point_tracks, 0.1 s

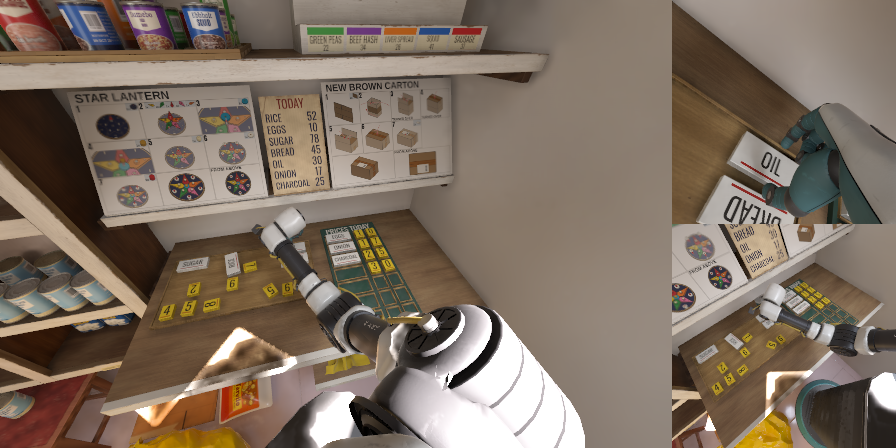R -171 75 856, 0 75 66, -23 -64 73, 29, tips 15 17 124, 15 77 125, 7 44 74, -10 40 66, -22 39 60. Base. Head -45 40. Camera 660, 0 -76 -65
0: (285.8, 218.8, 0.777)
1: (290.8, 247.3, 0.839)
2: (289.7, 238.3, 0.874)
3: (0.015, 0.017, 0.124)
4: (0.015, 0.077, 0.125)
5: (0.007, 0.044, 0.074)
6: (-0.010, 0.040, 0.066)
7: (-0.022, 0.039, 0.060)
base: (0.000, 0.000, 0.000)
head: (-0.785, 0.699)

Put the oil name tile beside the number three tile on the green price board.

0: (286.2, 219.8, 0.787)
1: (291.0, 248.0, 0.849)
2: (289.9, 238.9, 0.885)
3: (0.016, 0.017, 0.124)
4: (0.015, 0.078, 0.125)
7: (-0.021, 0.039, 0.059)
